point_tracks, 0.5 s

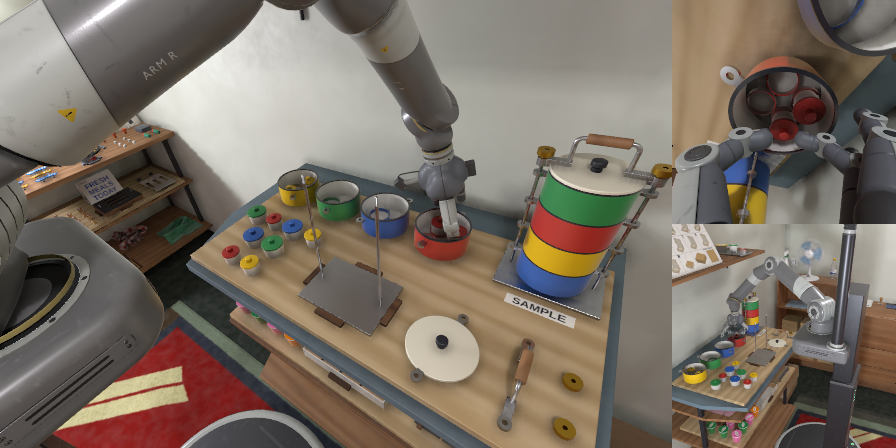R 273 -4 752, 35 75 56, 19 -64 74, 26, tips 0 -26 160, 30 99 174, 0 23 162, -30 99 174. Base. Camera 582, -11 -78 -62
0: (442.5, 179.2, 0.684)
1: (451.7, 227.8, 0.735)
2: (450.1, 215.2, 0.769)
3: (0.000, -0.026, 0.160)
4: (0.030, 0.099, 0.174)
5: (0.000, 0.023, 0.162)
6: (-0.030, 0.099, 0.174)
base: (0.000, 0.000, 0.000)

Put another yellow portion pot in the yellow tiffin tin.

0: (388.3, 175.9, 0.672)
1: (393.8, 225.3, 0.731)
2: (402.1, 214.5, 0.752)
3: (0.000, -0.023, 0.158)
4: (0.030, 0.122, 0.159)
5: (0.000, 0.021, 0.160)
6: (-0.030, 0.124, 0.157)
